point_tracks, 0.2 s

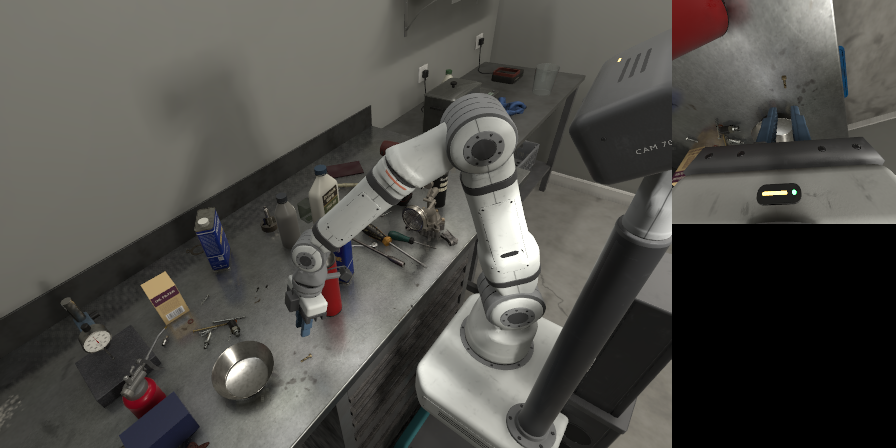R -77 240 865, -13 84 53, 46 53 -71, 19. Base. Camera 853, -10 -76 -64
0: (306.5, 287.6, 0.801)
1: (298.6, 319.9, 0.879)
2: (305.3, 332.0, 0.851)
base: (0.000, 0.000, 0.000)

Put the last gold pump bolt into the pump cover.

0: (308.9, 305.0, 0.835)
1: (300.6, 334.5, 0.913)
2: (307.4, 346.6, 0.886)
